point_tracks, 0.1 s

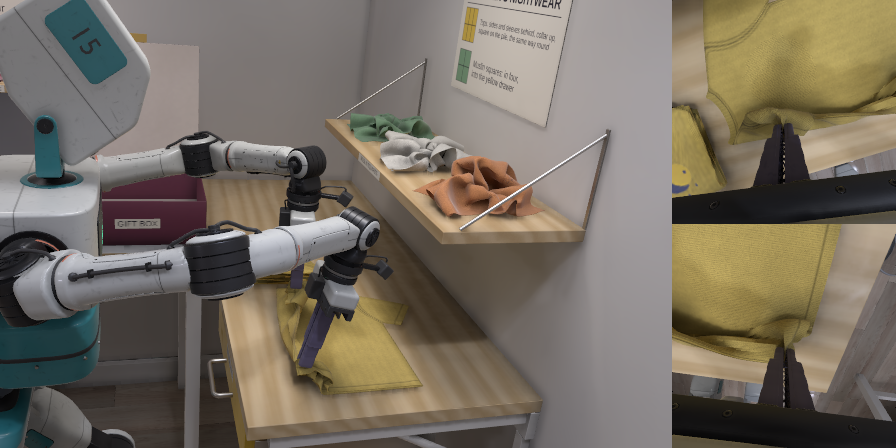R -53 240 1169, -34 90 28, 26 37 -89, 3. L -83 120 1369, -10 93 36, 7 36 -93, 3. Base. Camera 1504, 9 -93 -36
0: (328.0, 299.0, 1.136)
1: (303.8, 353.6, 1.179)
2: (306.6, 360.8, 1.159)
10: (299.9, 227.1, 1.327)
11: (295.4, 282.7, 1.359)
12: (295.3, 277.8, 1.380)
base: (0.000, 0.000, 0.000)

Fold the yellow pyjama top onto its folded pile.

0: (334.0, 301.3, 1.141)
1: (307.7, 355.5, 1.182)
2: (310.4, 362.1, 1.163)
10: (307.6, 231.4, 1.335)
11: (302.9, 286.2, 1.369)
12: (303.5, 281.9, 1.388)
